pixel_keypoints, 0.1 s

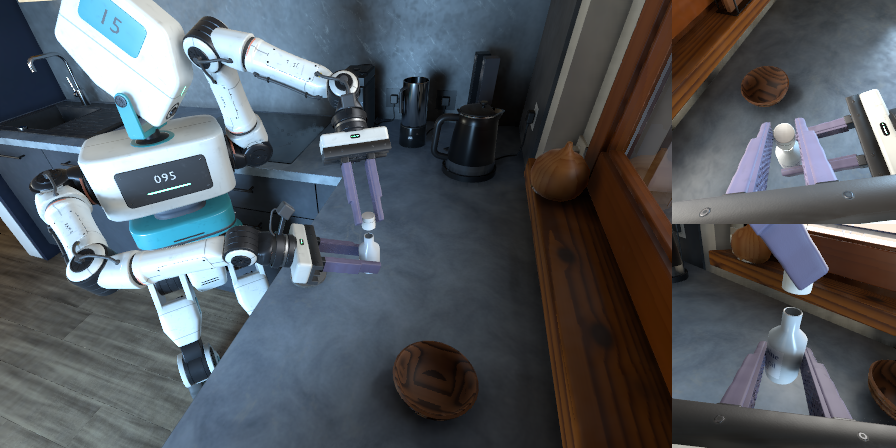R 71 72 724, 94 12 31, 19 57 -80, 41. L 61 -14 660, 18 97 -14, -98 16 -12, 29. Camera 613, -6 -80 -59

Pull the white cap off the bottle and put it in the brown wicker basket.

R478542500530539495536562505 L519398500522491501541486499
